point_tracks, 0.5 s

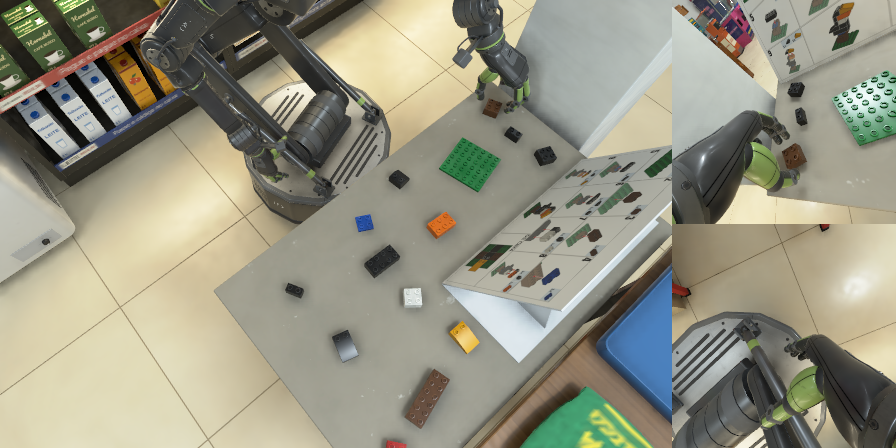R -158 -203 1452, 42 -36 84, -6 91 42, 96, tips 15 -12 123, 21 106 124, 4 106 125, -13 107 122, -28 104 102. L 348 -269 1037, 2 41 91, -90 -40 19, 48, tips 15 -15 124, 24 -78 125, 6 -78 125, -10 -40 66, -21 -39 60. Base. Camera 1624, -2 -40 -92
0: (262.0, 166.6, 1.352)
1: (283.7, 137.9, 1.428)
2: (283.1, 174.6, 1.476)
3: (0.015, -0.012, 0.123)
4: (0.021, 0.106, 0.124)
5: (0.004, 0.106, 0.125)
6: (-0.013, 0.107, 0.122)
7: (-0.028, 0.104, 0.102)
10: (512.5, 59.7, 0.928)
11: (479.8, 94.0, 1.044)
12: (509.7, 104.9, 1.031)
13: (0.015, -0.015, 0.124)
14: (0.024, -0.078, 0.125)
15: (0.006, -0.078, 0.125)
16: (-0.010, -0.040, 0.066)
17: (-0.021, -0.039, 0.060)
base: (0.000, 0.000, 0.000)

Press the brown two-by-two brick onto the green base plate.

10: (508.3, 68.7, 0.951)
11: (476.8, 101.2, 1.067)
12: (505.9, 111.9, 1.054)
15: (0.007, -0.078, 0.125)
16: (-0.010, -0.040, 0.067)
